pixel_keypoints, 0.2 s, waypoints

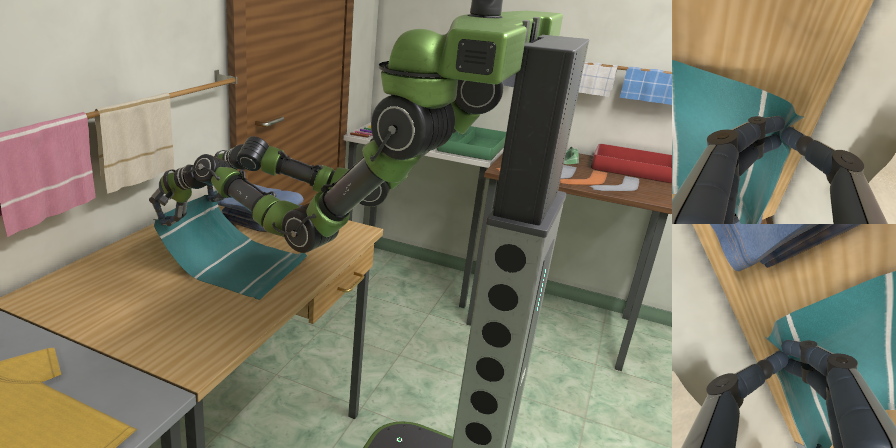R -378 -88 1826, -45 70 55, 65 68 -34, 0, tips 0 -4 141, 12 6 144, -12 7 144. L -479 -18 1660, -45 70 55, -84 -54 -1, 0, tips 0 6 141, 12 -8 144, -12 -9 145. Base. Camera 1631, 5 -91 -41

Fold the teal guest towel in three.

R384413507368453507372460507t500516491i500484492m500485492 L335443507319486507325492507t500484491i500514493m500516493 B500500500
